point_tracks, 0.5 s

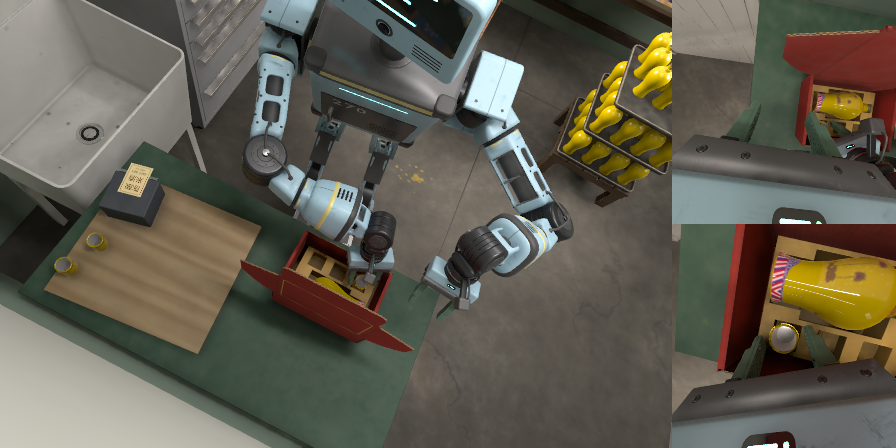R 71 152 1106, -15 65 74, -99 -6 -15, 54. L 207 186 929, -37 66 66, -84 -53 6, 62. Base. Camera 1137, 17 -36 -92
0: (371.0, 252.6, 1.017)
1: (374.7, 279.7, 1.111)
2: (347.8, 278.6, 1.100)
10: (456.0, 274.7, 0.850)
11: (410.7, 295.1, 0.931)
12: (441.9, 314.9, 0.926)
base: (0.000, 0.000, 0.000)

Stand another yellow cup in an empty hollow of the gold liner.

0: (356.1, 240.5, 0.964)
1: (359.1, 271.6, 1.056)
2: (331.0, 266.3, 1.049)
10: (456.2, 274.6, 0.850)
11: (410.8, 295.0, 0.931)
12: (442.1, 314.9, 0.926)
